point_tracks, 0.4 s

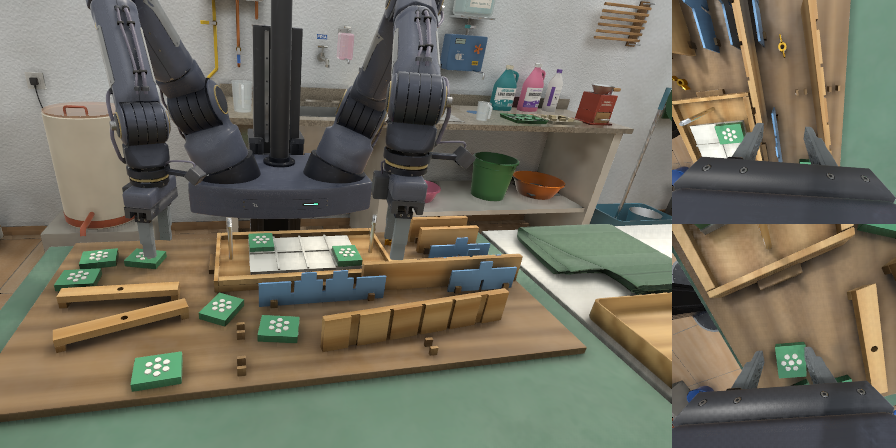R -337 34 789, -7 90 43, -6 43 -90, 58. L 94 28 672, -7 90 43, 2 44 -90, 58. Base. Camera 452, 7 -90 -43
0: (149.4, 181.4, 0.737)
1: (165.7, 231.9, 0.824)
2: (147.5, 251.2, 0.754)
10: (404.0, 169.6, 0.620)
11: (396.8, 252.6, 0.637)
12: (389.8, 229.7, 0.707)
base: (0.000, 0.000, 0.000)

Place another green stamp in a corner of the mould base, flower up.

0: (135.0, 183.7, 0.730)
1: (153.0, 234.4, 0.817)
2: (133.3, 254.1, 0.747)
10: (403.9, 169.5, 0.620)
11: (396.7, 252.6, 0.637)
12: (389.7, 229.7, 0.707)
